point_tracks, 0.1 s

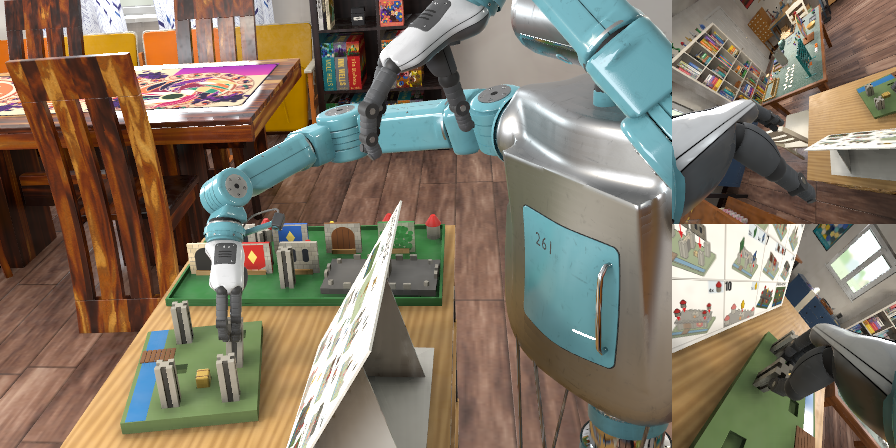R -162 165 1295, 1 96 29, 0 29 -96, 21, tips 15 30 124, 21 65 125, 4 66 125. L 87 -97 861, 8 91 40, 89 -24 38, 96, tips 15 12 123, 21 -106 124, 4 -106 125. Base. Camera 734, -8 -91 -40
0: (228.8, 255.8, 1.260)
1: (234.3, 322.1, 1.314)
2: (231.2, 332.8, 1.275)
3: (0.015, 0.030, 0.124)
4: (0.021, 0.065, 0.125)
5: (0.004, 0.066, 0.125)
10: (412.9, 15.1, 0.813)
11: (463.9, 120.0, 0.883)
12: (369.5, 142.1, 0.839)
13: (0.015, 0.012, 0.123)
14: (0.021, -0.106, 0.124)
15: (0.004, -0.106, 0.125)
base: (0.000, 0.000, 0.000)

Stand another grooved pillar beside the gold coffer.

0: (223.0, 260.0, 1.253)
1: (231.6, 326.4, 1.305)
2: (229.6, 334.1, 1.281)
3: (0.016, 0.039, 0.121)
4: (0.021, 0.058, 0.124)
5: (0.004, 0.063, 0.124)
10: (412.8, 15.2, 0.813)
11: (463.9, 120.1, 0.883)
12: (369.4, 142.3, 0.839)
